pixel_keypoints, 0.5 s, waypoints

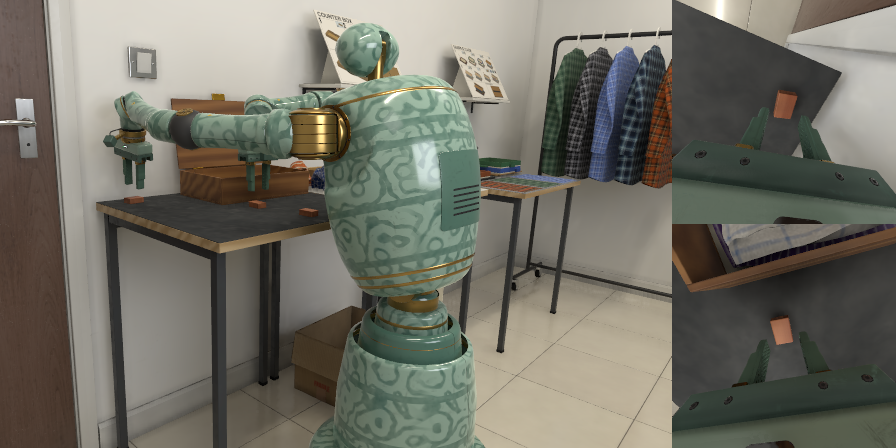R -222 -109 1495, -3 97 22, 66 -14 74, 42. L -571 -118 1480, -11 93 36, -81 -29 50, 42. Base. Camera 1094, 4 -97 -22

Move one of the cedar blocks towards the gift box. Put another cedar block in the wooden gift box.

R421402506413467506429463506 L302396516292454508305462507 B500500500
